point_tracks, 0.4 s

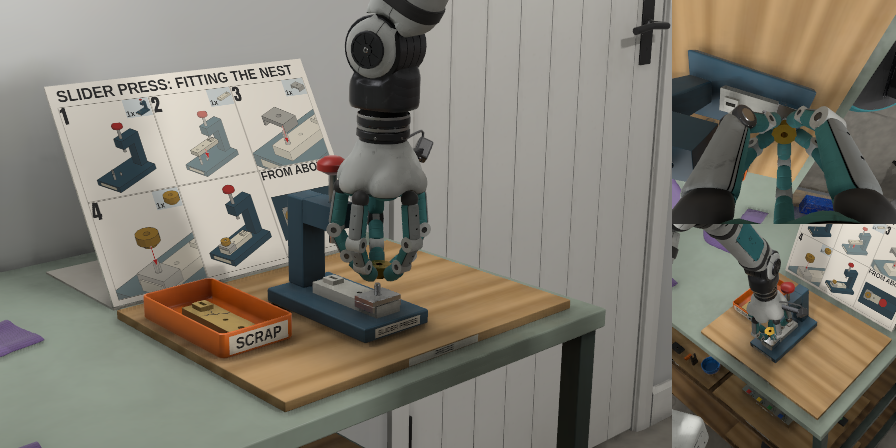R 50 47 1232, -2 95 30, 7 30 -95, 24, tips 0 -20 146, 18 -6 146, 12 16 146, -12 17 145, -18 -6 145. Base. Camera 475, -1 -96 -28
0: (381.2, 162.6, 1.196)
1: (376.1, 257.3, 1.253)
2: (380.2, 270.1, 1.211)
3: (0.000, -0.020, 0.146)
4: (0.018, -0.006, 0.146)
5: (0.012, 0.016, 0.146)
6: (-0.012, 0.017, 0.145)
7: (-0.018, -0.006, 0.145)
base: (0.000, 0.000, 0.000)

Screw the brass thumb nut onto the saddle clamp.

0: (379.1, 168.7, 1.198)
1: (375.8, 265.2, 1.248)
2: (378.5, 273.8, 1.220)
3: (0.000, -0.010, 0.141)
4: (0.006, -0.001, 0.139)
5: (0.005, 0.004, 0.138)
6: (-0.005, 0.005, 0.138)
7: (-0.006, -0.002, 0.138)
